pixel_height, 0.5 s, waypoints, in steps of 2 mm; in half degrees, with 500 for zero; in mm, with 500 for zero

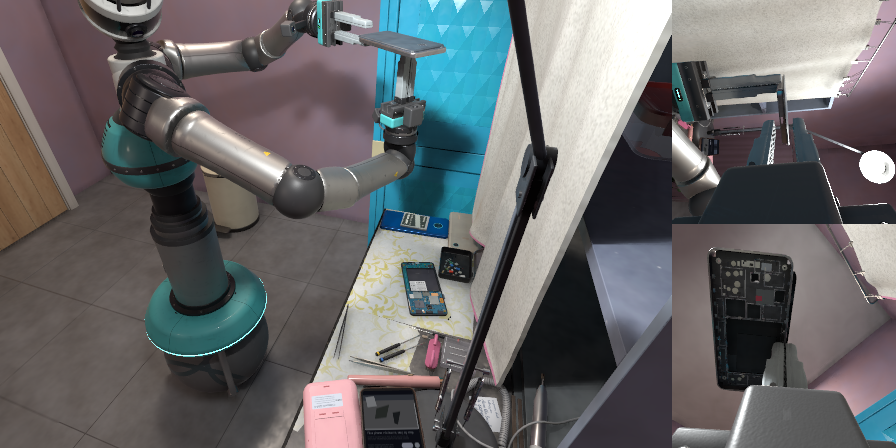R 127 145 718, 0 -100 0, 85 0 53, 1. L 52 132 768, 56 2 -83, 0 -100 -2, 18. Camera 1246, -1 60 80, 100 1 0

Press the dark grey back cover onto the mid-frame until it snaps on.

R408044551501500500499 L384037557501500501500
